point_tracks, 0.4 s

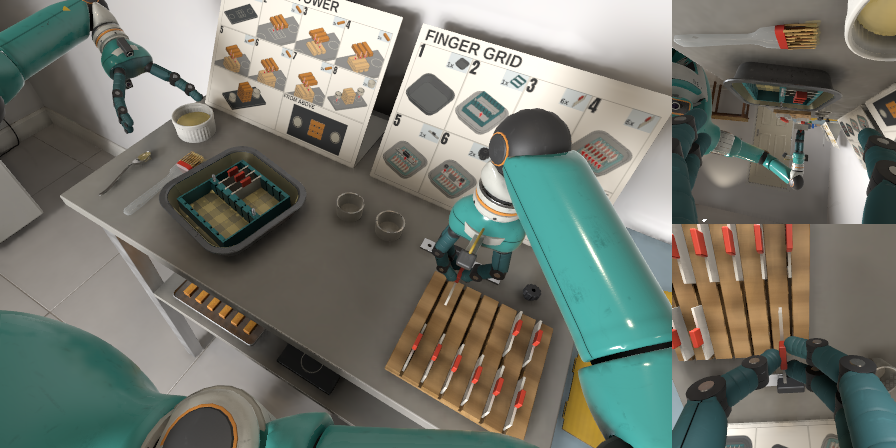R 182 68 577, -4 62 78, -85 -43 29, 1, tips 0 -10 145, 12 8 146, -12 8 146. L -335 -224 767, 60 80 1, 68 -52 52, 126, tips 0 75 146, 12 -73 146, -12 -73 146. Camera 594, 4 -62 -78
0: (488.6, 217.6, 0.483)
1: (467.2, 272.9, 0.574)
2: (453.5, 266.2, 0.580)
3: (0.000, -0.010, 0.145)
4: (0.012, 0.008, 0.146)
5: (-0.012, 0.008, 0.146)
10: (123.8, 57.1, 0.766)
11: (194.1, 93.8, 0.805)
12: (125.5, 121.7, 0.729)
13: (0.000, 0.075, 0.146)
14: (0.012, -0.073, 0.146)
15: (-0.012, -0.073, 0.146)

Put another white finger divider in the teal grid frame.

0: (397.8, 173.0, 0.513)
1: (391.2, 231.0, 0.606)
2: (379.9, 224.8, 0.612)
3: (0.000, -0.001, 0.141)
4: (0.012, 0.001, 0.143)
5: (-0.012, 0.000, 0.143)
10: (123.8, 57.2, 0.766)
11: (194.2, 93.8, 0.805)
12: (125.6, 121.7, 0.729)
